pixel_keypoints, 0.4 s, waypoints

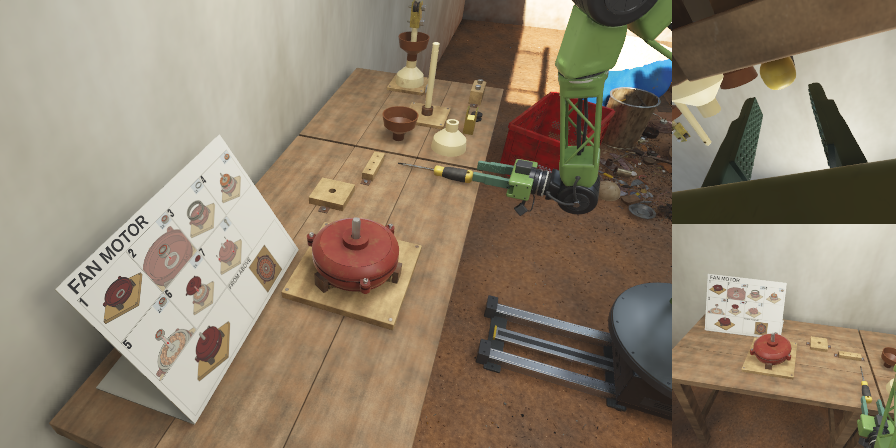R 359 -137 1216, -90 -23 36, -43 58 -69, 47. Base. Camera 728, 0 -76 -65

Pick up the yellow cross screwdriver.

R676440517 B500500500
